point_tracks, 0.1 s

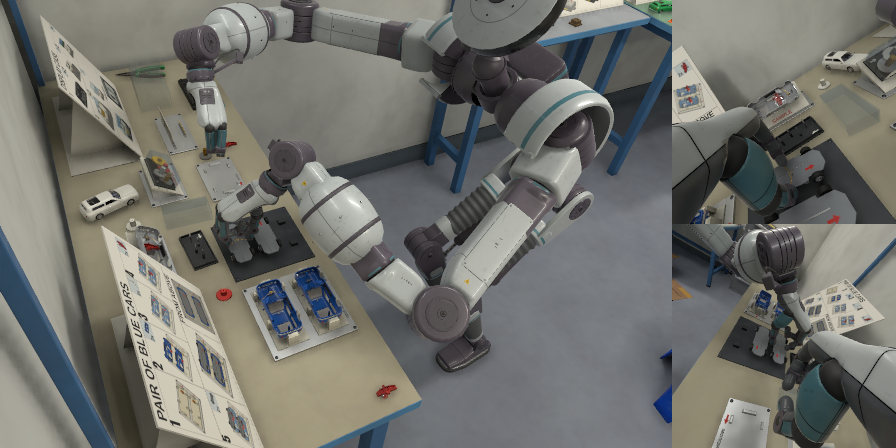R -294 -185 1389, -6 71 70, 22 69 -69, 1, tips 24 43 134, 27 74 136, 9 54 93. L -230 29 1313, -11 69 72, 89 -25 38, 15, tips 21 -33 153, 23 -83 154, 8 -54 93. Base. Camera 998, 5 -71 -70
0: (212.5, 107.4, 1.305)
1: (216.9, 146.2, 1.396)
2: (217.5, 151.2, 1.382)
3: (0.024, 0.043, 0.134)
4: (0.027, 0.074, 0.136)
5: (0.009, 0.054, 0.093)
10: (236.9, 198.8, 1.227)
11: (244.7, 233.5, 1.320)
12: (230.4, 237.4, 1.306)
13: (0.021, -0.033, 0.153)
14: (0.023, -0.083, 0.154)
15: (0.008, -0.054, 0.093)
base: (0.000, 0.000, 0.000)

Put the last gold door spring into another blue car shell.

0: (212.4, 107.5, 1.305)
1: (216.8, 146.3, 1.396)
2: (217.4, 151.2, 1.382)
3: (0.024, 0.042, 0.134)
4: (0.027, 0.073, 0.136)
10: (236.9, 198.9, 1.227)
11: (243.7, 234.0, 1.319)
12: (231.6, 237.3, 1.307)
13: (0.021, -0.037, 0.152)
14: (0.023, -0.080, 0.153)
15: (0.009, -0.053, 0.089)
